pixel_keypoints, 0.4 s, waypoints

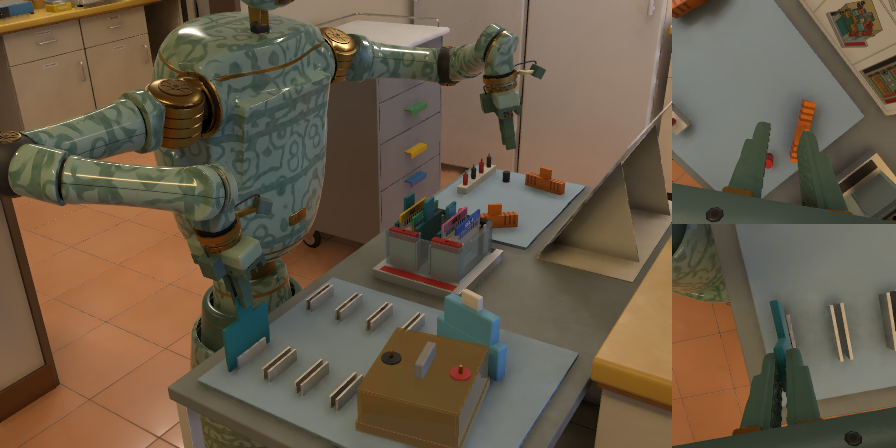R -150 118 1163, 18 78 59, 82 22 -53, 6. L 372 -179 1571, 22 88 43, 2 43 -90, 24. Base. Camera 725, -5 -90 -43

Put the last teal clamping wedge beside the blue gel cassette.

R396472488411560488421565490 L663296500 B500500500
